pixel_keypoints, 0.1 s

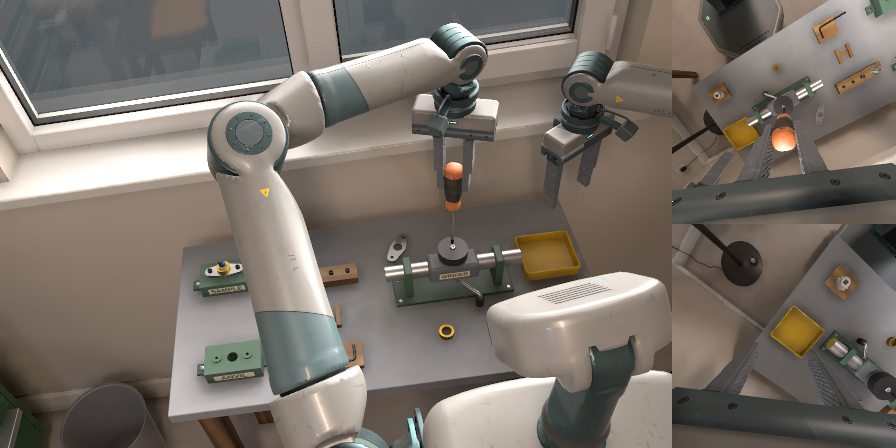R 442 -66 1294, 12 66 74, -82 49 -30, 80. L 204 -75 1171, 12 66 74, -95 -13 27, 31. Base. Camera 1151, -11 -66 -74

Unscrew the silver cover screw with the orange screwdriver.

R737377500747429500710466500 L617355500607425504625443496 B500500500
